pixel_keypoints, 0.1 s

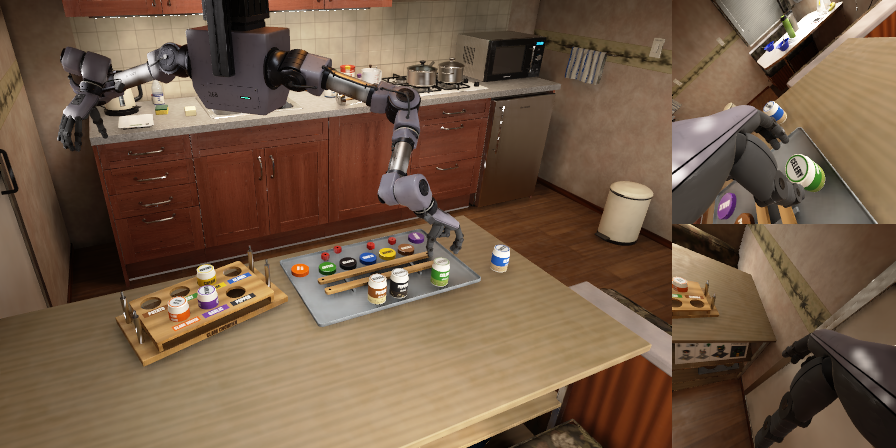R -738 -250 1459, -1 88 48, -36 44 -82, 96, tips 15 -12 123, 26 105 124, 5 106 125, -16 106 122, -40 102 103. L 300 74 1368, -1 88 48, -95 15 -29, 60, tips 15 -9 124, 24 -84 126, 5 -84 125, -11 -40 66, -27 -38 59. Base. Camera 1673, 1 -88 -48

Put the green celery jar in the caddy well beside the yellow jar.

R245315500269366500240384500 L610485506591545505619537507t500500500i500500500r500500500l500500500 B500500500
